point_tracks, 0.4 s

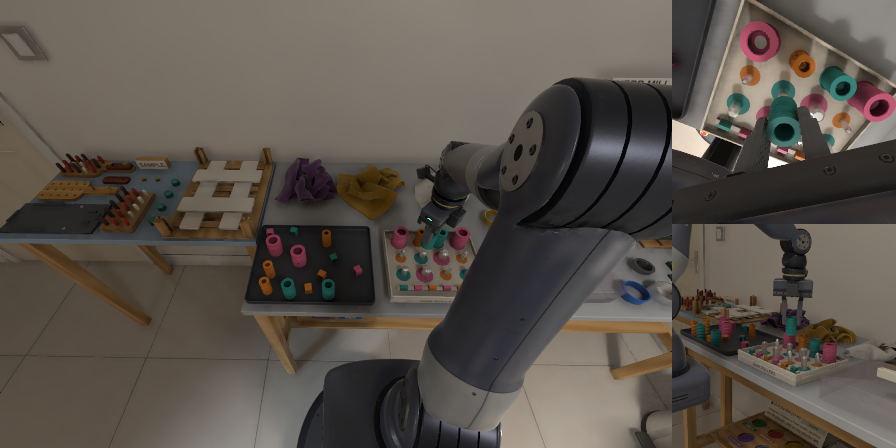R 236 27 687, 0 64 77, 73 -53 44, 30. Base. Head 0 50. Camera 1472, 0 -64 -77
0: (444.8, 200.0, 0.594)
1: (424.1, 239.6, 0.676)
2: (435.9, 228.6, 0.698)
base: (0.000, 0.000, 0.000)
head: (-0.001, 0.877)

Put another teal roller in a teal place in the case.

0: (442.1, 205.2, 0.607)
1: (422.7, 242.9, 0.689)
2: (433.3, 233.0, 0.709)
